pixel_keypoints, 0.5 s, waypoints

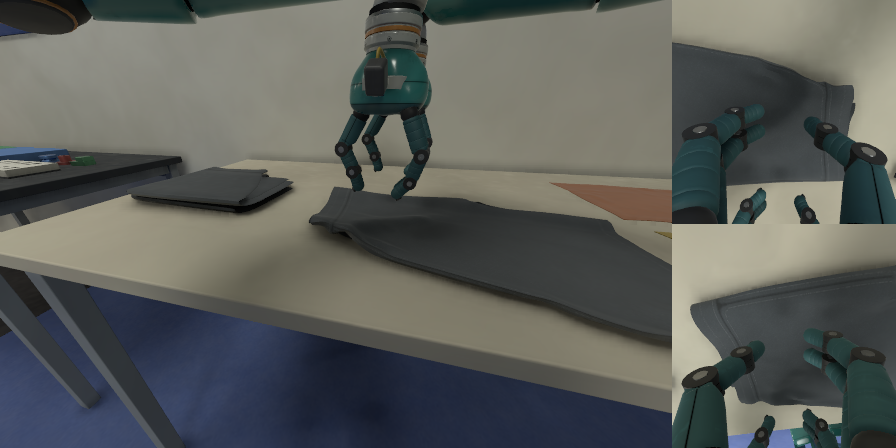R 108 -111 419, -1 90 44, 92 18 -34, 40, tips 0 -29 146, 12 28 147, -12 28 146. L 60 -57 313, -1 90 44, -92 -18 35, 40, tips 0 29 146, 12 -28 147, -12 -27 147. Base. Head 0 26. Camera 973, 0 -90 -44

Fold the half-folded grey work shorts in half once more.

R565298498540407500575412495t500500500i500500500m500500500 L551286496519434500565441494t500501500i500501500m500500500 B544501592
